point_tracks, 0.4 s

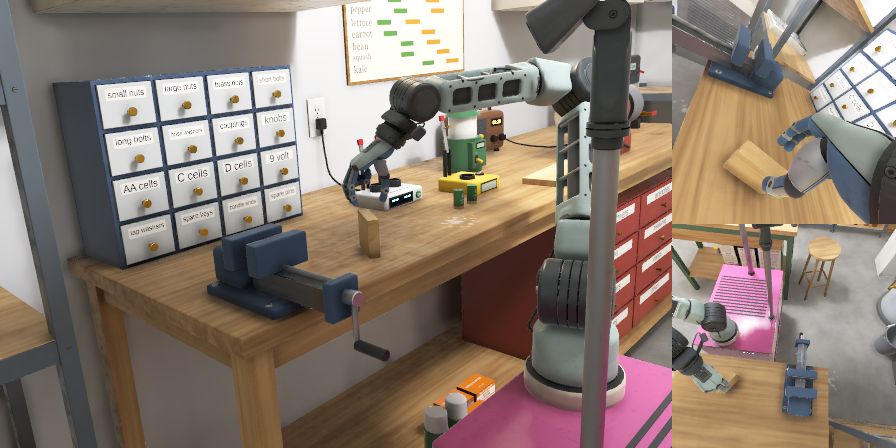R 66 -53 1224, 6 96 26, -98 10 -14, 44, tips 13 11 104, 20 67 105, 5 68 105, -9 34 56, -18 33 50. Camera 1297, -7 -96 -27
0: (364.5, 137.4, 1.193)
1: (382.9, 195.4, 1.229)
2: (352.1, 198.5, 1.220)
3: (0.013, 0.011, 0.104)
4: (0.020, 0.067, 0.105)
5: (0.005, 0.068, 0.105)
6: (-0.009, 0.034, 0.056)
7: (-0.018, 0.033, 0.050)

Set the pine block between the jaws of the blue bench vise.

0: (365.0, 149.7, 1.196)
1: (381.4, 207.2, 1.233)
2: (354.7, 210.1, 1.224)
3: (0.013, 0.019, 0.104)
4: (0.020, 0.063, 0.105)
5: (0.005, 0.064, 0.104)
6: (-0.009, 0.034, 0.055)
7: (-0.018, 0.033, 0.049)
